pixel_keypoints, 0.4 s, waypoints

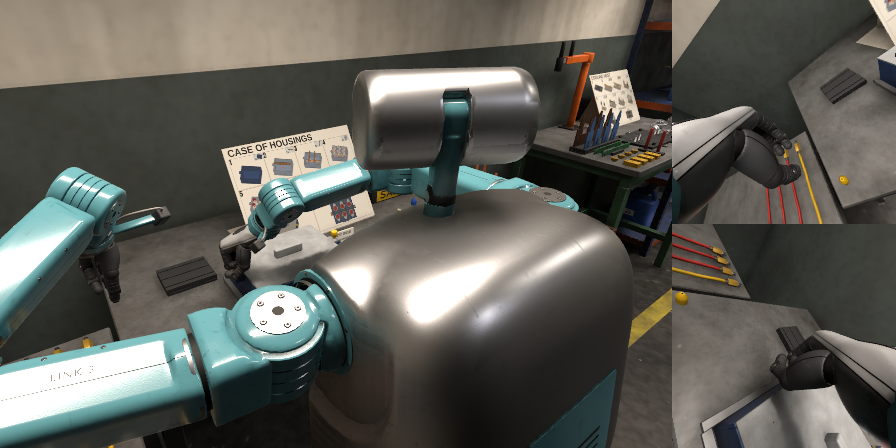R -202 116 890, 0 88 47, -90 -21 39, 0, tips 35 65 102, 21 42 64, 5 40 63. L -372 106 681, 1 88 47, 72 32 -62, 26, tips 15 -26 124, 21 -67 125, 4 -67 125. Base. Camera 1463, 0 -88 -47

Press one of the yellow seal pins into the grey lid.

R400516510410590508403586508t500500500m501501501 L253499501t500500500i500500500m500500500 B500500500
